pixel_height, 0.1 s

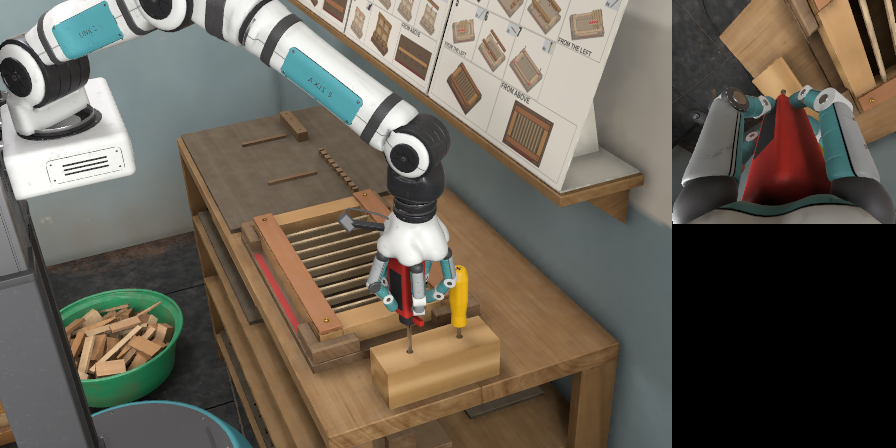R 56 710 989, -6 100 4, 94 4 34, 39, tips 0 -29 146, 27 -14 147, 23 17 144, -2 25 143, -22 0 143. Base. Camera 882, -4 50 86, 100 8 0

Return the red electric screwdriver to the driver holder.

R411311148500500500485t500529484i459513471m476473476r513468477l531507477 B500500500
